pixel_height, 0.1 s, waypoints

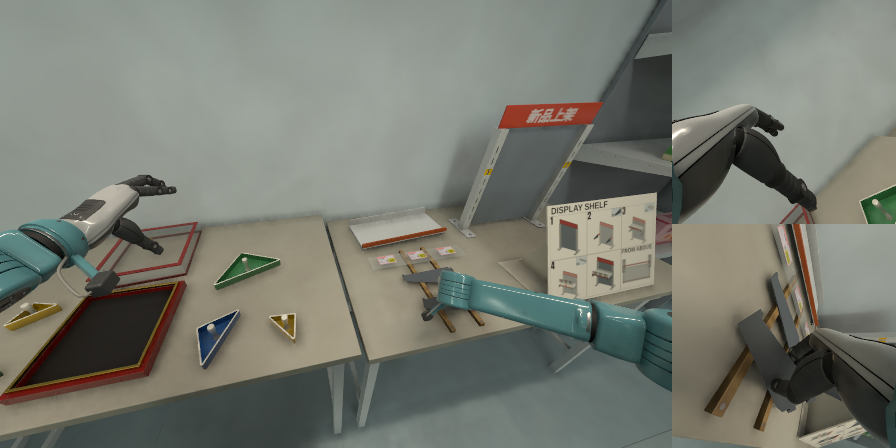R 353 554 401, 57 82 -5, 3 4 100, 4, tips 15 37 123, 21 54 124, 4 57 124. L -330 235 355, 4 71 70, -4 71 -71, 96, tips 15 12 123, 21 -106 124, 4 -106 125. Base. Head -12 35. Camera 589, 0 57 82, 100 0 0

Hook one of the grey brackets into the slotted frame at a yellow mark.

R457300036500500489499t500499501i500500500m500498499 L161217354i500500500m500500500 B501499500 E499501
